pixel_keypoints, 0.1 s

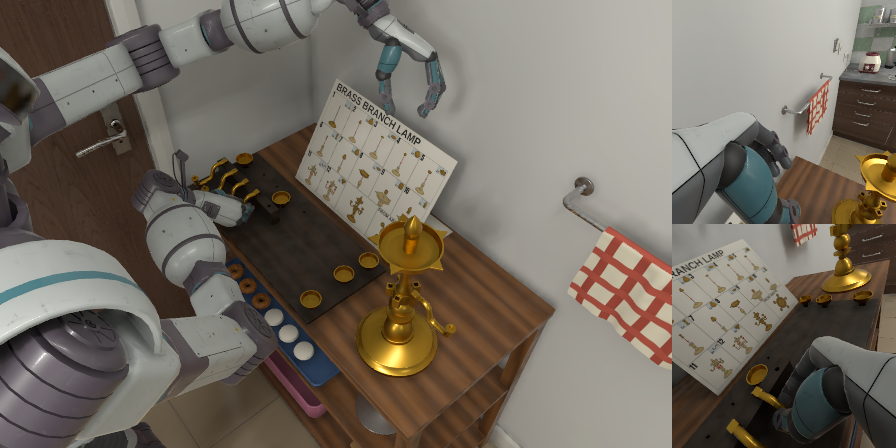R -240 -49 1486, 26 -9 96, 85 49 -18, 0, tips 21 45 153, 24 72 154, 9 54 81. L 137 -228 1118, -3 93 36, -100 -5 4, 42, tips 22 -27 153, 34 -90 155, 9 -89 154. Base. Camera 1117, 0 -67 -74

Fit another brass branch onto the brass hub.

R385474500402466500410474499t502519493i503481493m500501498 L574226500555322500584324500t500500500i500500500m500499500
